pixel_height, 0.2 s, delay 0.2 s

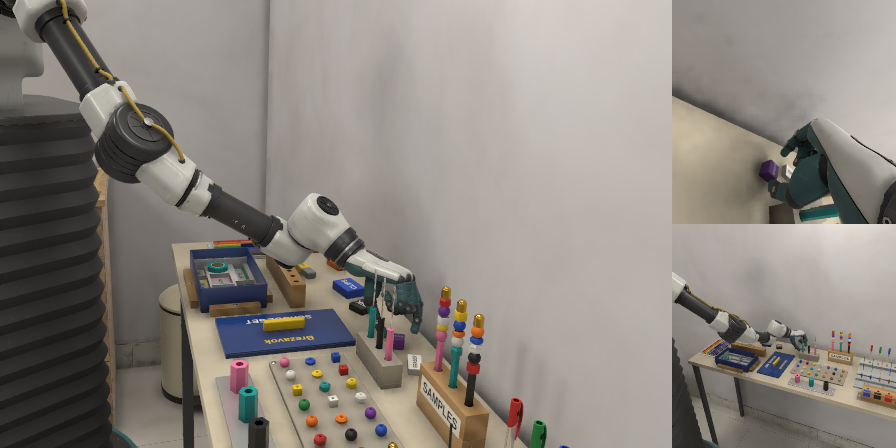R 127 459 938, 21 92 -34, 96 -26 -10, 21, tips 15 21 125, 15 72 126, 6 43 74, -10 40 66, -21 39 60. Base. Camera 494, 2 29 96, 100 -5 0

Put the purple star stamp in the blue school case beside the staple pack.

R397334022500500500499t500500500i500500500m500500500l500500500 B500500500
